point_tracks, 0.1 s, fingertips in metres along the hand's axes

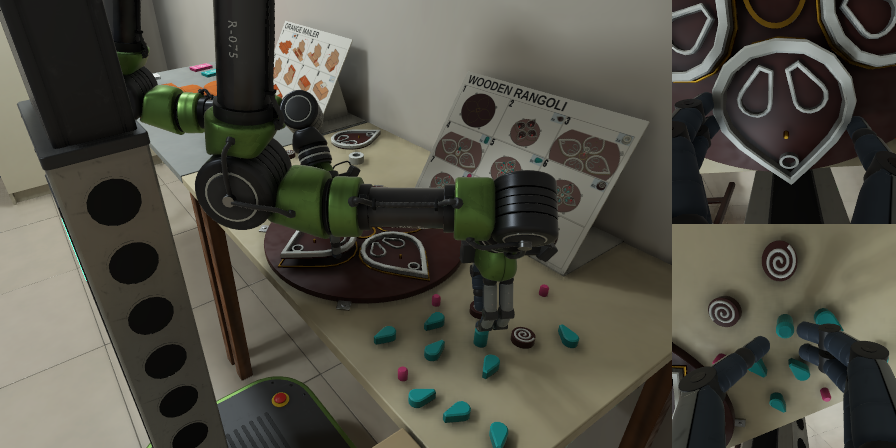R 227 134 767, 5 84 53, 6 53 -85, 25, tips 0 -22 145, 12 20 146, -12 21 147. L -26 18 1001, 4 84 54, 40 48 -78, 118, tips 0 68 146, 12 -68 147, -12 -67 147. Base. Camera 598, -5 -85 -53
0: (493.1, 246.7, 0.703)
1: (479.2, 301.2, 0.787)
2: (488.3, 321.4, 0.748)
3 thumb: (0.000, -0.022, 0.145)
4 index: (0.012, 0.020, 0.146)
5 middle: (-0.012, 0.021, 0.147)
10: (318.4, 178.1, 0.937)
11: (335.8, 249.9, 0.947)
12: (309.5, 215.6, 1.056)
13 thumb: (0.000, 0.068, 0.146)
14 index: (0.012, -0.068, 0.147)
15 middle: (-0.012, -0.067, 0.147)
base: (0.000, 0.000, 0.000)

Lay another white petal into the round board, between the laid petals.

4 index: (0.012, 0.019, 0.146)
10: (318.5, 179.0, 0.938)
11: (334.2, 248.7, 0.954)
12: (311.0, 218.0, 1.051)
13 thumb: (0.000, 0.054, 0.149)
14 index: (0.012, -0.054, 0.150)
15 middle: (-0.012, -0.055, 0.149)
